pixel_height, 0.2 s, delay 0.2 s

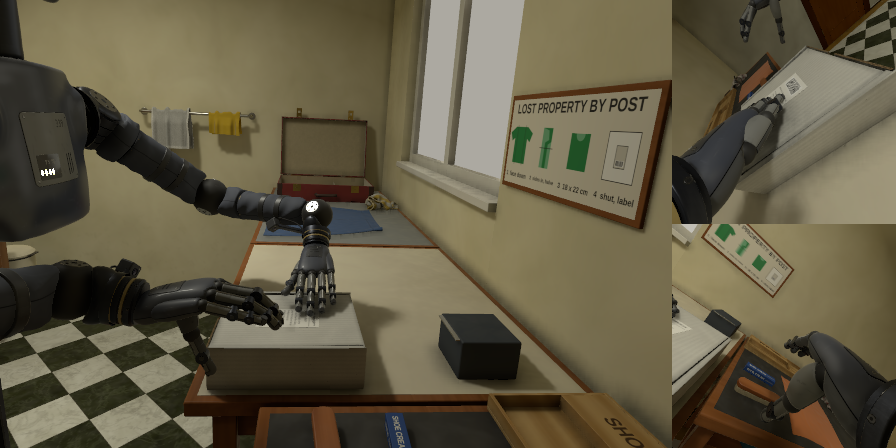R -113 295 534, 67 74 3, 74 -67 5, 96, tips 15 -12 123, 21 106 124, 4 107 125, -13 107 122, -28 104 102. L -44 392 864, 1 98 -17, -2 17 98, 30, tips 56 -104 74, 27 -143 97, 4 -154 102, -17 -144 98, -39 -121 88. Base. Camera 442, 1 23 97, 100 -5 0

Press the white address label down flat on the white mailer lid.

Rt499499500i500500500m500500499r500499500l500500500 L305311040500500500499t500500500i500500500m500501501r500500500l499498498 B500500500
